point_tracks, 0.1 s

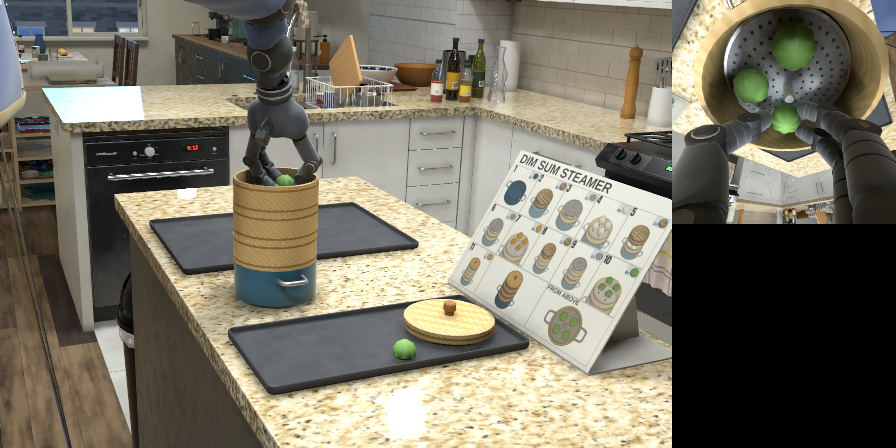R -94 -83 1511, 6 77 64, -93 -18 31, 29, tips 0 -26 177, 15 25 178, -15 26 178. Base. Camera 583, 3 -96 -29
0: (277.7, 123.8, 1.435)
1: (296.3, 180.5, 1.504)
2: (272.5, 176.2, 1.519)
3: (0.000, -0.026, 0.177)
4: (0.015, 0.025, 0.178)
5: (-0.015, 0.026, 0.178)
base: (0.000, 0.000, 0.000)

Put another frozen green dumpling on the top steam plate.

0: (277.3, 126.9, 1.437)
1: (292.5, 182.7, 1.508)
2: (275.8, 179.7, 1.518)
3: (0.000, -0.022, 0.175)
4: (0.015, 0.022, 0.178)
5: (-0.015, 0.023, 0.178)
